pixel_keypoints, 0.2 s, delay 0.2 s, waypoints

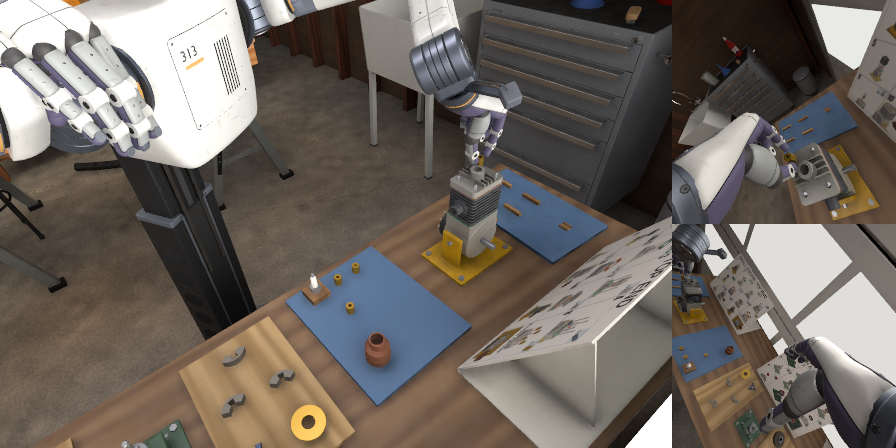R -220 -95 401, 11 74 66, 91 20 -37, 96, tips 15 -12 123, 21 106 124, 4 106 125, -13 107 122, -28 104 102. L 256 -125 766, 10 74 67, -77 49 -42, 9, tips 16 -29 124, 15 -64 126, 6 -43 74, -10 -40 66, -21 -39 60. Base. Camera 668, -10 -74 -67

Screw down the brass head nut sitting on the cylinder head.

R189137503 L652299501638398503647390499t499495500i500507500m500500500r500500498l500500500 B500500500
